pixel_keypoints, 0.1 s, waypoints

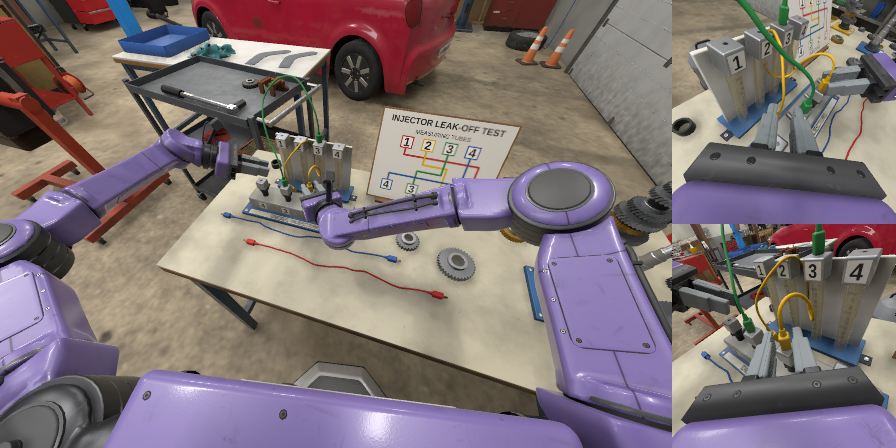R -72 -100 643, -37 -54 76, 92 -30 24, 26. L -209 -162 662, 86 10 49, 25 77 -59, 21. Base. Camera 585, 0 -61 -79

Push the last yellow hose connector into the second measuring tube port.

R488477500466449501481442500 L407411557449431553447418551 B500500500
